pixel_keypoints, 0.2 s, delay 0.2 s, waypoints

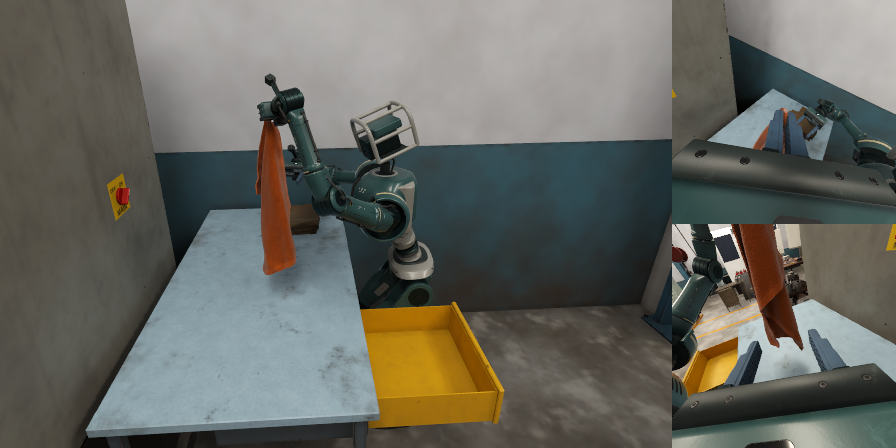R -191 -175 1706, -20 58 -79, -98 -6 20, 66. L -215 -344 1348, -43 -2 90, 88 -21 42, 5. Base. Camera 1686, -1 -91 -41

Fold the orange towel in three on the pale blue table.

R460413500462435500442434500 L444326500435340499430340502 B500500501
